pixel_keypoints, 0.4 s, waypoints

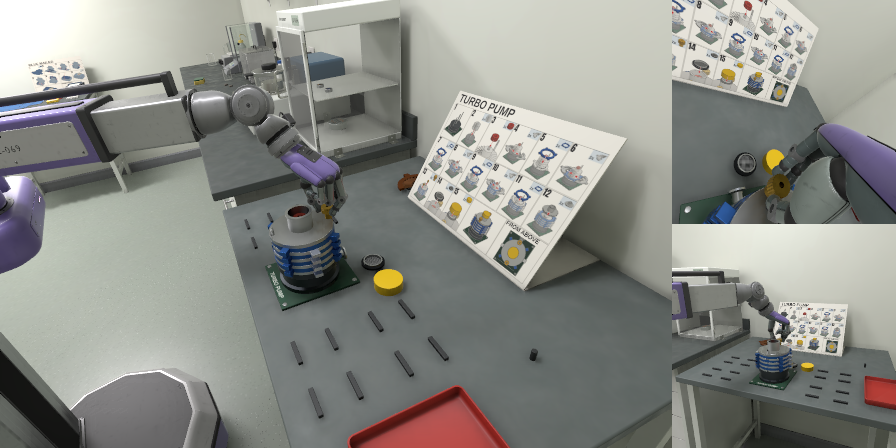R -18 -34 726, 10 84 54, 93 12 -36, 18, tips 15 31 122, 24 64 123, 6 63 122, -8 31 78, -18 32 70. Base. Camera 516, -11 -84 -54

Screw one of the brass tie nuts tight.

R483387500489470503492476497t506534482i497479493m500482491r500498493l501498493 B500500500
